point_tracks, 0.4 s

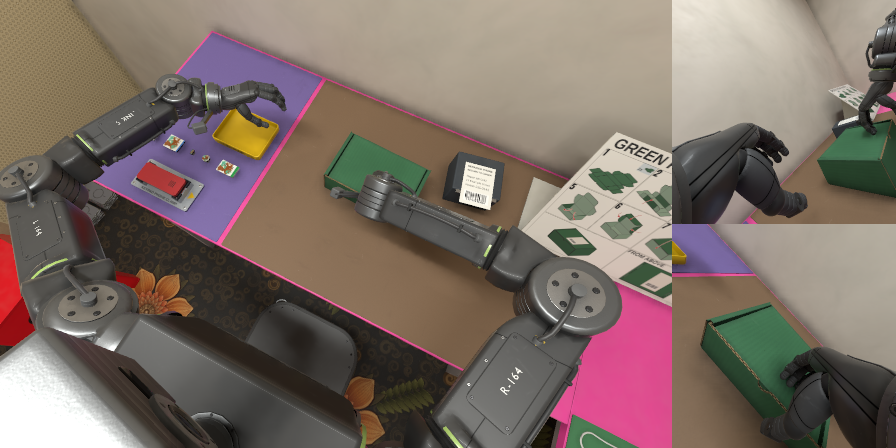R 87 -63 728, -5 39 92, 36 -85 38, 49, tips 12 8 105, 17 71 105, 3 69 105, -10 71 102, -23 72 92. L -147 -255 714, 65 31 70, -72 54 43, 48, tips 13 -9 104, 18 -70 106, 3 -70 106, -11 -70 102, -23 -72 92. Base. Camera 1556, 2 -32 -95
0: (381.1, 168.9, 0.618)
1: (366.9, 208.7, 0.715)
2: (376.1, 184.8, 0.741)
3: (0.012, 0.008, 0.105)
4: (0.017, 0.071, 0.105)
5: (0.003, 0.069, 0.105)
6: (-0.010, 0.071, 0.102)
7: (-0.023, 0.072, 0.092)
10: (226.1, 81.9, 0.630)
11: (263.1, 124.1, 0.729)
12: (281.5, 103.7, 0.699)
13: (0.013, -0.009, 0.104)
14: (0.018, -0.070, 0.106)
15: (0.003, -0.070, 0.106)
16: (-0.011, -0.070, 0.102)
17: (-0.023, -0.072, 0.092)
base: (0.000, 0.000, 0.000)

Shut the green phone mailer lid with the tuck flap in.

0: (386.8, 165.2, 0.595)
1: (371.3, 206.9, 0.692)
2: (380.6, 182.4, 0.719)
4: (0.018, 0.070, 0.105)
5: (0.003, 0.070, 0.105)
10: (226.1, 81.9, 0.631)
11: (263.1, 124.1, 0.729)
12: (281.5, 103.7, 0.699)
